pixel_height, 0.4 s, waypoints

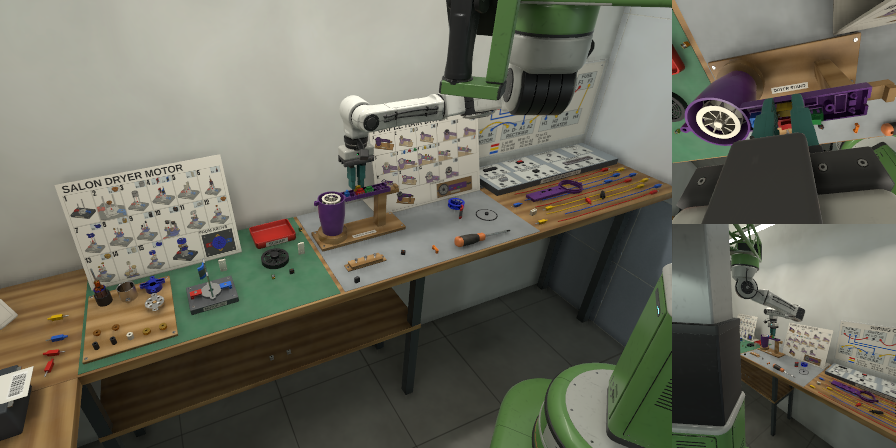R 42 623 1169, 0 100 0, 92 0 39, 19. Base. Camera 793, -2 55 84, 100 3 0

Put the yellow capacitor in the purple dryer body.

R355185162501500501481 B500500500
